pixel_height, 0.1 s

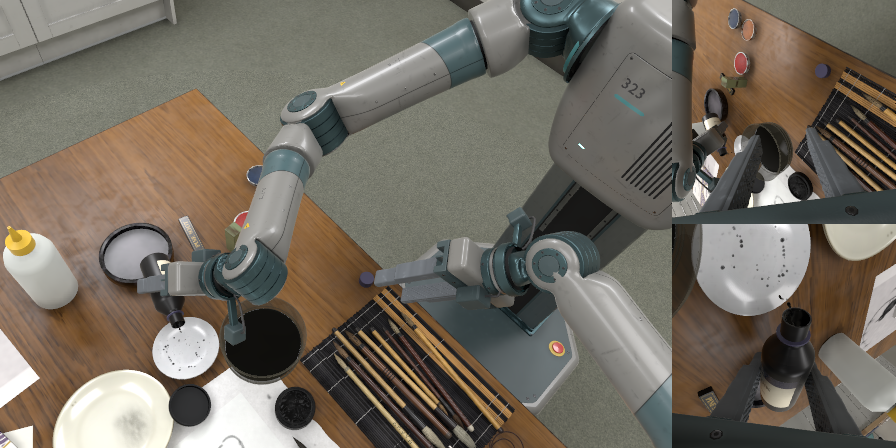R -204 811 397, -65 72 24, -75 -57 -33, 48. L 181 696 361, -60 77 22, 77 63 -8, 55. Camera 877, 10 82 56, 99 -12 0

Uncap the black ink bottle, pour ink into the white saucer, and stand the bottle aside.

R160285066501500501490 L397287186502500504500
